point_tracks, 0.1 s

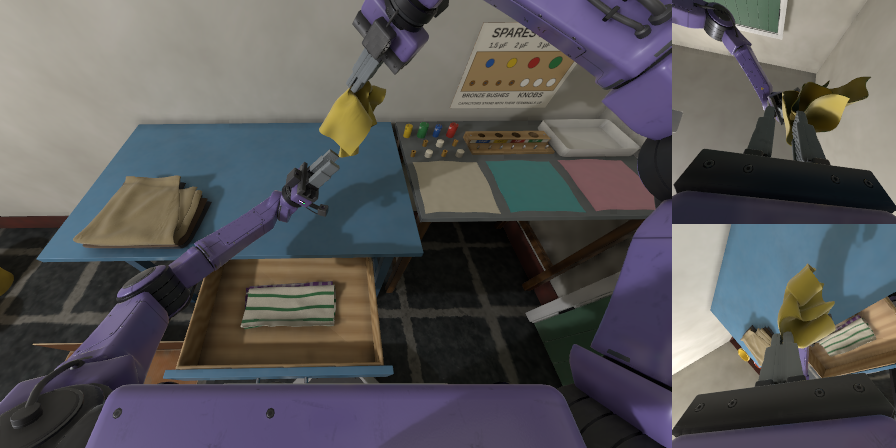R 38 -257 439, -43 24 87, 70 70 15, 2. L -10 -139 545, 67 -43 -60, -1 -82 58, 26. Base. Head 0 55. Camera 1444, 0 -57 -82
0: (400.6, 14.1, 0.335)
1: (351.9, 75.0, 0.438)
2: (360.4, 84.7, 0.441)
10: (299.2, 188.8, 0.617)
11: (330.4, 154.1, 0.558)
12: (330.4, 167.9, 0.532)
base: (0.000, 0.000, 0.000)
head: (0.000, 0.960)

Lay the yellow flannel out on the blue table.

0: (400.5, 7.5, 0.329)
1: (351.3, 70.9, 0.431)
2: (359.7, 80.5, 0.435)
10: (303.6, 188.4, 0.617)
11: (332.3, 151.7, 0.553)
12: (332.4, 165.5, 0.527)
